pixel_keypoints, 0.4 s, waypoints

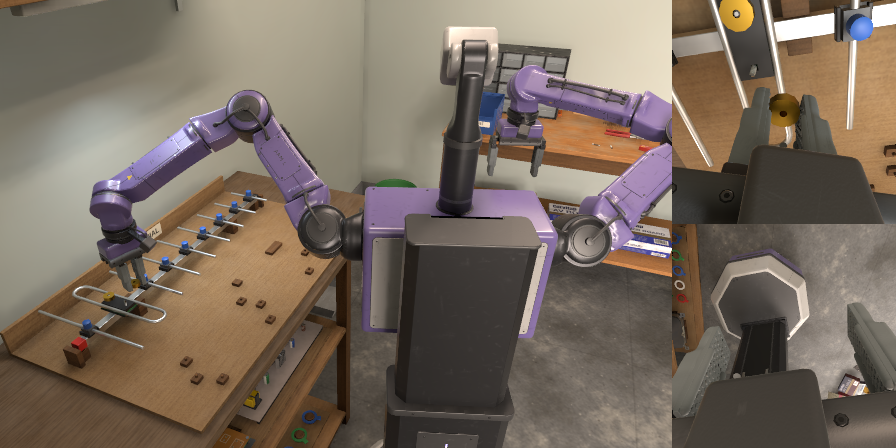R 432 -133 1287, 1 85 52, 100 3 -6, 94. L -459 131 1193, 2 85 52, 68 -39 62, 23. Base. Camera 859, -1 -85 -52

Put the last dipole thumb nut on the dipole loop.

R682349500 L274524488289588483282594494
